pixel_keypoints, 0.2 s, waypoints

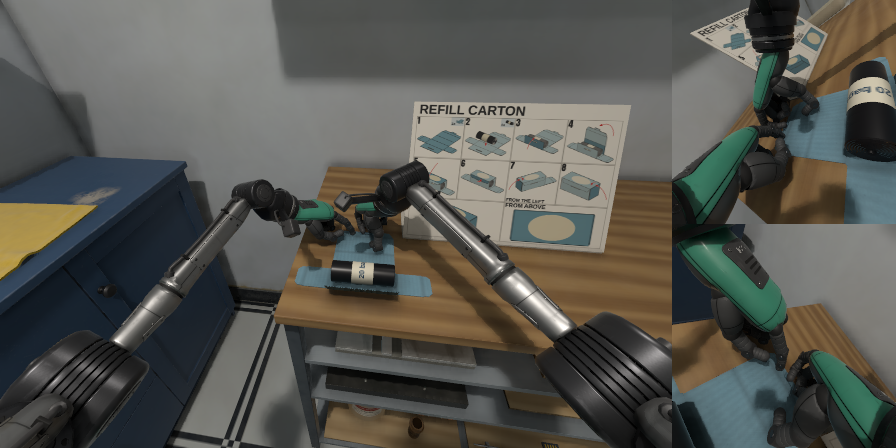R 74 40 651, 4 83 56, -31 -52 79, 25, tips 16 19 106, 17 73 107, 6 44 75, -10 40 66, -21 39 60. L -20 43 655, 18 71 68, -82 49 -30, 0, tips 33 -78 95, 29 -110 121, 6 -41 64, -10 -38 59, -22 -37 55. Base. Camera 427, -2 -79 -61

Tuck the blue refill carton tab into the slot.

R532460508535537502526518511t500500500i499500501m500500500r500500500l500500500 L481474513487535509494530510t500499499i498513504m500500500r500500500l500500500 B500500500
